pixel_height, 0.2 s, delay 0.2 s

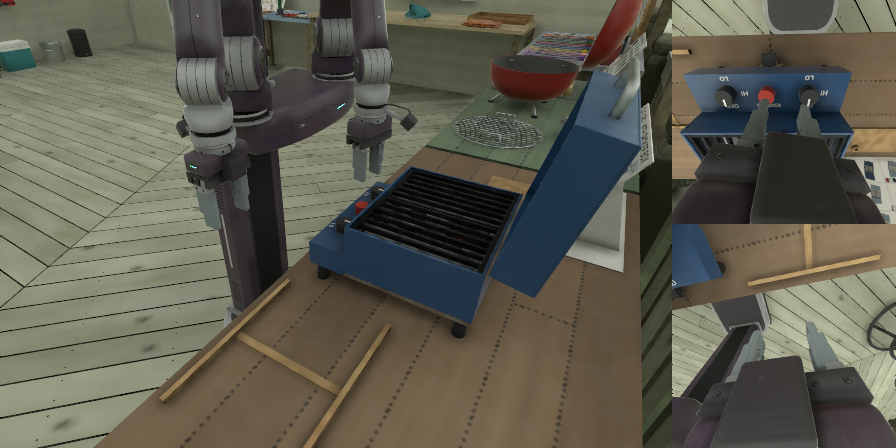R -191 378 595, 0 100 1, -53 1 -85, 60. L 71 406 807, 0 100 -1, 69 1 73, 43. Base. Camera 594, 0 56 83, 100 0 0

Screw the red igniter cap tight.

R227210216500500500500 L375143228501444500500 B500500500
